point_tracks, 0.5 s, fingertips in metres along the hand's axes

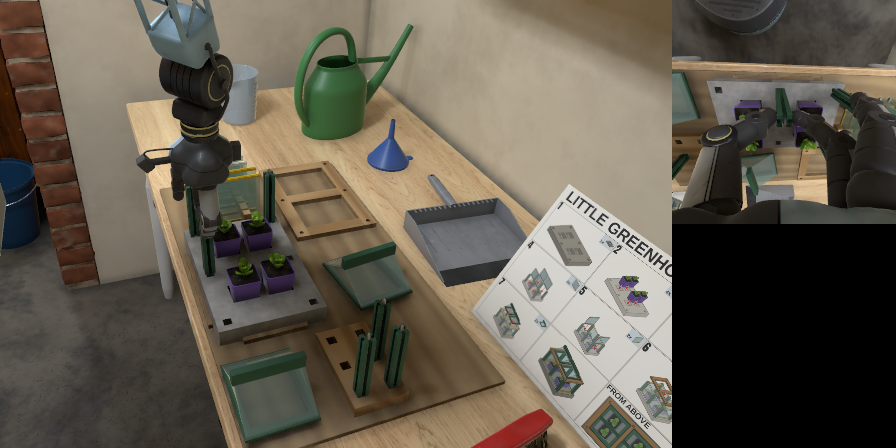R -234 -8 1058, -10 77 63, -37 -61 70, 18, tips 0 -22 176, 30 94 177, 0 19 178, -30 94 177. Base. Camera 787, 6 -82 -57
0: (200.9, 162.1, 0.983)
1: (206.4, 224.8, 1.045)
2: (201.8, 211.9, 1.071)
3 thumb: (0.000, -0.022, 0.176)
4 index: (0.030, 0.094, 0.177)
5 middle: (0.000, 0.019, 0.178)
6 ring: (-0.030, 0.094, 0.177)
base: (0.000, 0.000, 0.000)

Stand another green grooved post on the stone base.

0: (233.0, 141.4, 0.921)
1: (237.6, 211.3, 0.980)
2: (230.3, 194.1, 1.014)
3 thumb: (0.000, -0.028, 0.176)
4 index: (0.030, 0.119, 0.162)
5 middle: (0.000, 0.025, 0.177)
6 ring: (-0.030, 0.117, 0.163)
